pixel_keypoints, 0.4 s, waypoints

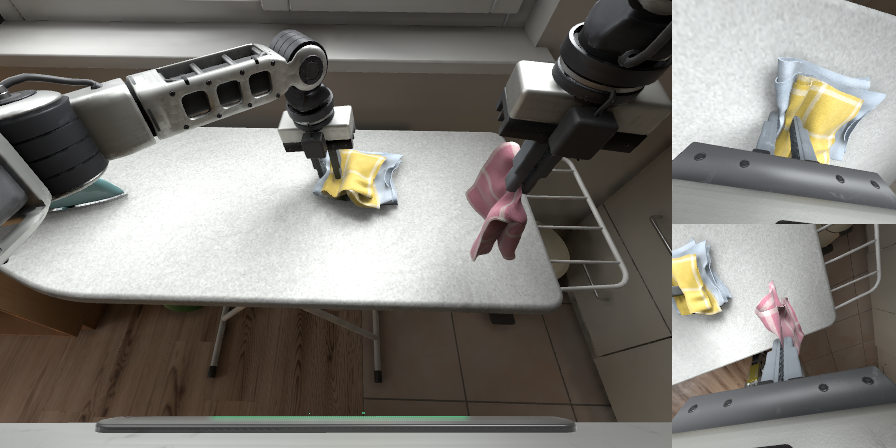R 208 -50 361, 0 54 84, 98 17 -11, 3. L -11 -96 584, 18 55 82, 98 0 -22, 18. Base. Head 0 57. Camera 1334, 0 -54 -84

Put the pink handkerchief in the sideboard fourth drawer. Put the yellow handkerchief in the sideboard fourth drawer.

R753288501670429502695435500 L476342505504421501487423501 B500500500 E500500
